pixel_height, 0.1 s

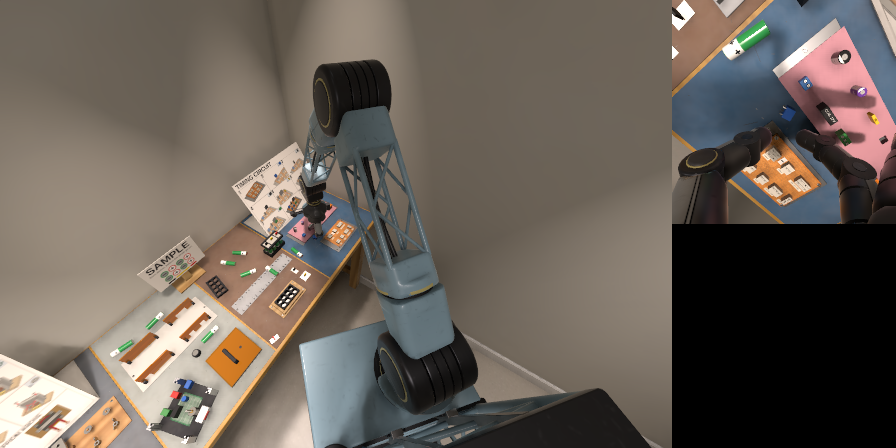R -89 847 678, -1 100 1, -28 -2 96, 28, tips 0 -27 176, 30 125 157, 0 24 178, -30 124 157. Base. Camera 924, 0 77 64, 100 0 0

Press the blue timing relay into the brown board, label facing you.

R314229075500532500500t500501500i500500500m500500500r500500500
